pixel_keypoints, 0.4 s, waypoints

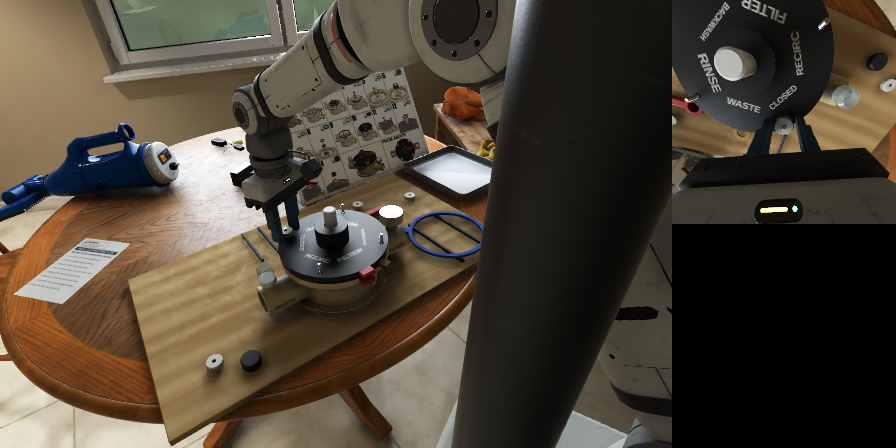R -91 10 703, 8 82 57, -56 51 -65, 34. Base. Camera 529, -10 -81 -57

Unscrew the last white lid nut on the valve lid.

R438419500454500491444515509 B500500500
